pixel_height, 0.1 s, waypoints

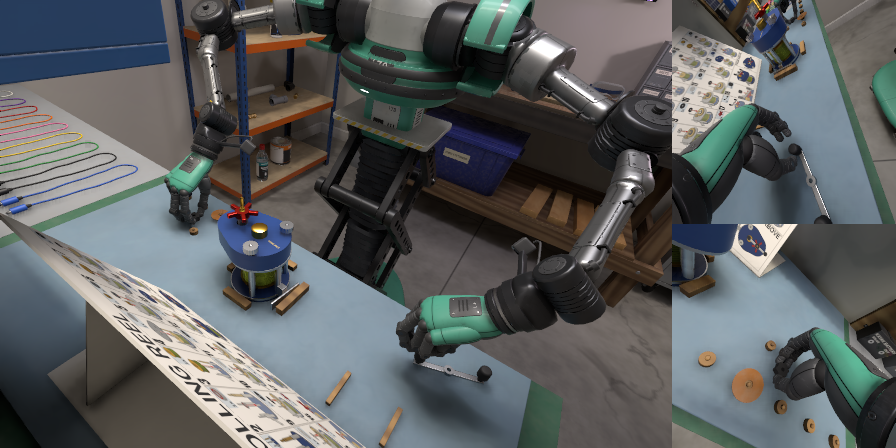R -264 495 633, -2 100 -2, -49 -3 -87, 15, tips 15 33 124, 24 62 125, 6 64 125, -10 42 56, -22 41 51. L 201 456 310, -3 100 1, 97 3 -24, 31, tips 15 -24 124, 24 -70 126, 6 -70 125, -10 -40 66, -22 -39 59. Base. Camera 525, 8 60 79, 99 -12 0

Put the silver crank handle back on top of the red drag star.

R194214030499500501486t500507498i499497499m500496499r500500500l500500500 L423350050500500500501t500500500i500500500m500500500r500500500l500500500 B500500500
